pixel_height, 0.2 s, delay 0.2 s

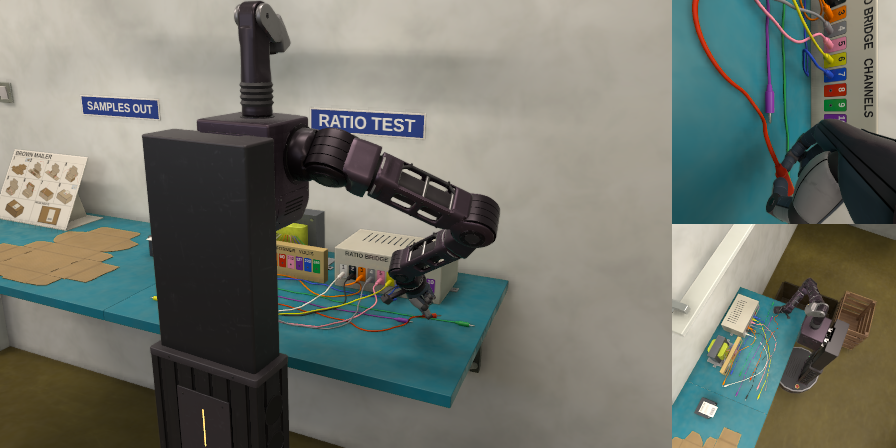R 238 682 1389, 55 82 -11, -8 18 98, 2, tips 14 28 90, 15 48 92, 6 38 53, -9 35 47, -18 35 42. Base. Camera 724, 0 30 95, 100 0 0

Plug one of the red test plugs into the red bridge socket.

R415308047509466502498t501505498i501495497m500500500r500500500l501499501 B500500500
